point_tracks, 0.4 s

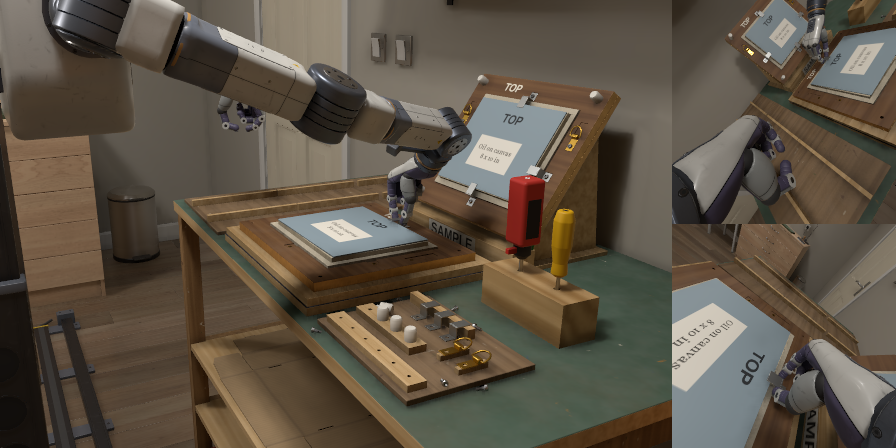R 131 -15 1439, -6 95 31, -46 -30 83, 5, tips 16 32 124, 16 62 126, 7 44 69, -10 41 61, -22 40 55. L -215 -209 1618, 0 95 30, -100 1 -3, 5, tips 18 -33 106, 18 -61 108, 6 -43 74, -10 -40 66, -22 -39 60. Base. Camera 493, 0 -95 -30
0: (404.6, 158.5, 1.401)
1: (402.4, 217.7, 1.428)
2: (395.8, 214.0, 1.449)
3: (0.016, 0.032, 0.124)
4: (0.016, 0.062, 0.126)
5: (0.007, 0.044, 0.069)
6: (-0.010, 0.041, 0.061)
7: (-0.022, 0.040, 0.055)
10: (239.4, 79.1, 1.581)
11: (236.2, 132.1, 1.617)
12: (247.0, 132.0, 1.618)
13: (0.018, -0.033, 0.106)
14: (0.018, -0.061, 0.108)
15: (0.006, -0.043, 0.074)
16: (-0.010, -0.040, 0.066)
17: (-0.022, -0.039, 0.060)
base: (0.000, 0.000, 0.000)

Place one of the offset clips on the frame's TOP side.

0: (404.6, 158.5, 1.401)
1: (402.7, 217.8, 1.427)
2: (395.6, 213.9, 1.450)
3: (0.016, 0.030, 0.124)
4: (0.016, 0.064, 0.126)
7: (-0.021, 0.040, 0.055)
10: (239.4, 79.1, 1.582)
11: (236.1, 132.1, 1.617)
12: (247.1, 132.1, 1.618)
13: (0.018, -0.032, 0.106)
14: (0.018, -0.061, 0.107)
15: (0.006, -0.044, 0.074)
17: (-0.021, -0.040, 0.060)
